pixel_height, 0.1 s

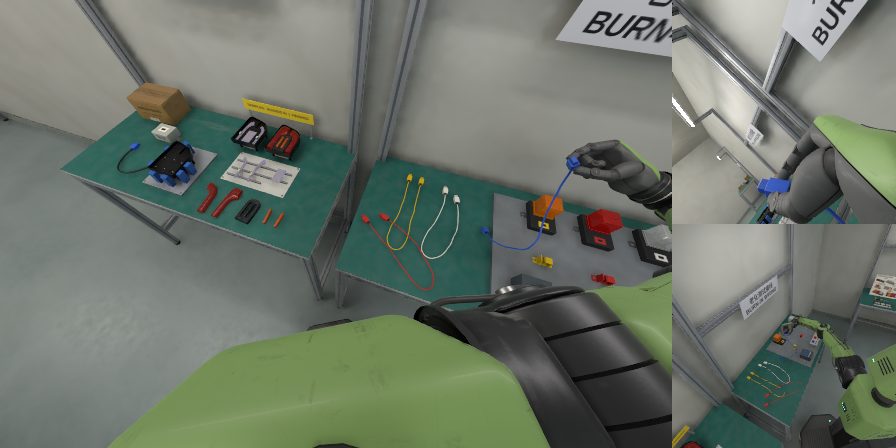R 482 331 326, -99 4 -9, -10 -20 98, 7, tips 16 31 124, 16 59 125, 6 45 63, -10 43 56. Base. Camera 734, 0 87 49, 100 0 0

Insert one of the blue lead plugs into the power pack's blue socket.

R576162404506500495493t501507498i501492498m500500500r500500500 B500500500
